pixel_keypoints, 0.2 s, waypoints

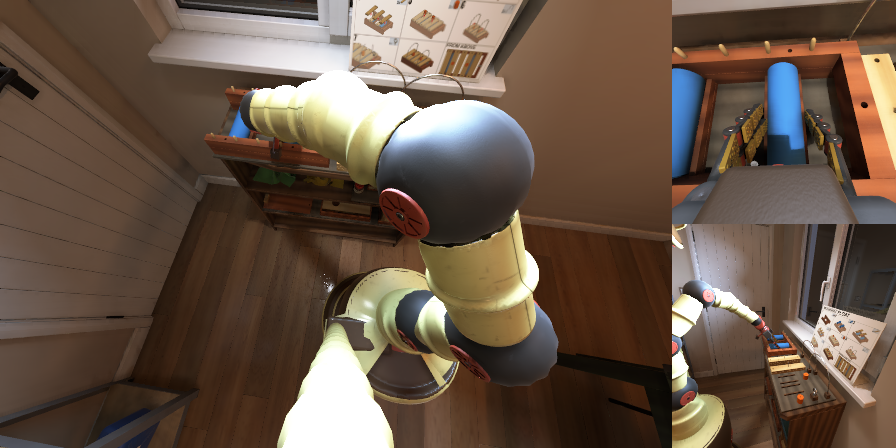R -133 -309 725, 8 -29 95, 99 14 -4, 67. Base. Camera 627, 0 -36 -93

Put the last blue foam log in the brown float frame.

R444335450444343459469347458 B500500500
